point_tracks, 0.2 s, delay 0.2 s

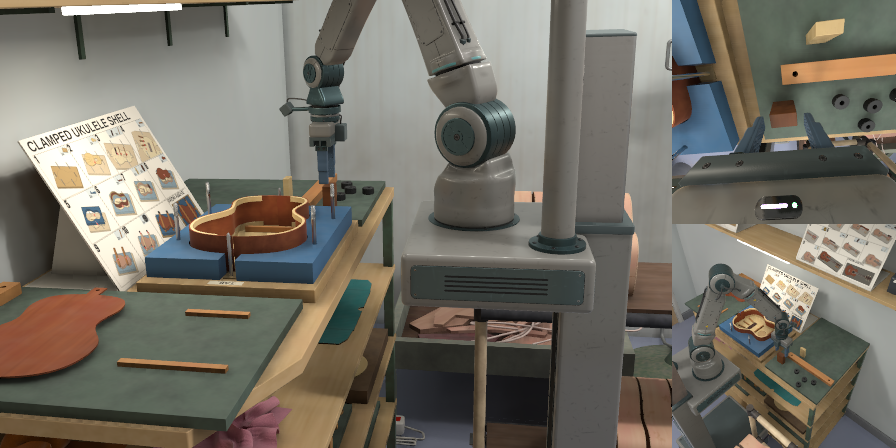R -20 -107 1658, 3 96 28, 21 -28 94, 56. Base. Camera 1346, -4 -96 -28
0: (324.2, 119.5, 1.624)
1: (322.2, 178.0, 1.622)
2: (329.8, 170.3, 1.693)
base: (0.000, 0.000, 0.000)

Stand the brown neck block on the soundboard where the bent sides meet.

0: (324.4, 126.7, 1.627)
1: (322.8, 185.1, 1.625)
2: (329.7, 177.1, 1.697)
